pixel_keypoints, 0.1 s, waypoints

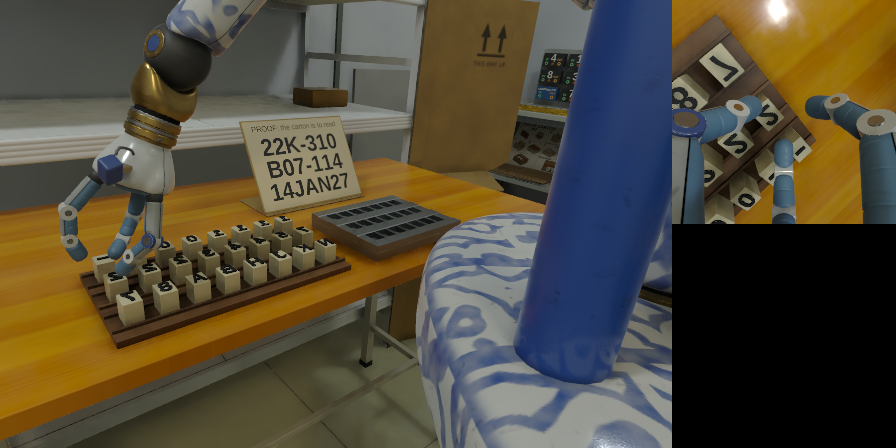R -279 36 534, -38 92 11, -85 -40 34, 41, tips 0 -29 147, 25 14 147, -25 14 147. Base. Camera 315, 5 -93 -37

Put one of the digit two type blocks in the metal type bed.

R303426506290578504253544507i500501500m500501500 B501499500
